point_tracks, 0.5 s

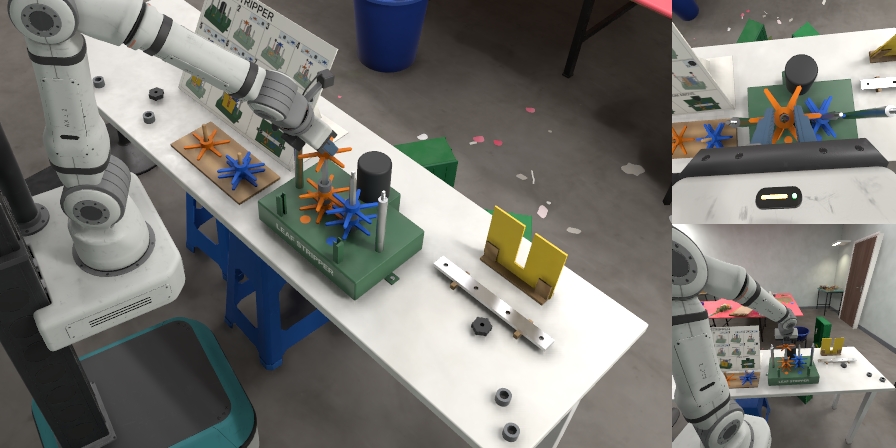R -21 -154 1489, 38 28 88, 69 55 -47, 27. Base. Camera 1252, 1 -66 -75
0: (297.8, 118.9, 1.383)
1: (316.2, 137.6, 1.500)
2: (332.6, 149.6, 1.478)
base: (0.000, 0.000, 0.000)

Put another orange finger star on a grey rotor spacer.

0: (298.7, 148.0, 1.436)
1: (318.0, 165.2, 1.551)
2: (330.5, 174.6, 1.533)
